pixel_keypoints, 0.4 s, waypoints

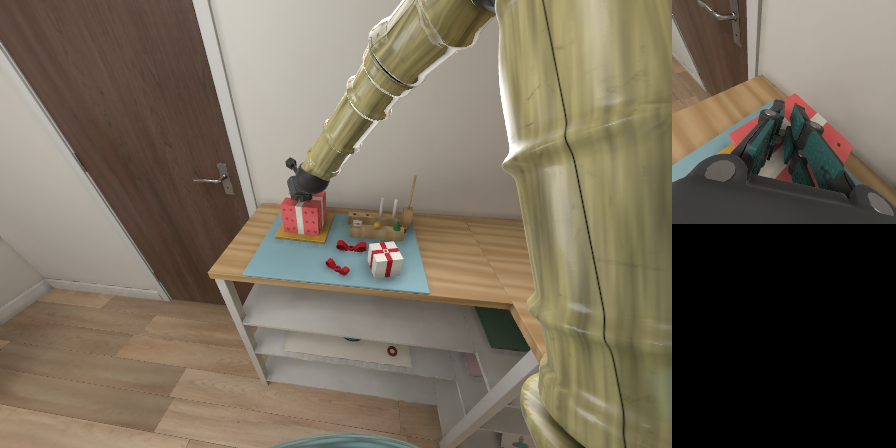R -141 -115 800, -36 2 93, 90 -25 35, 11. Camera 544, 0 -81 -58

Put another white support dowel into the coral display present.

R466440500452452496466447504
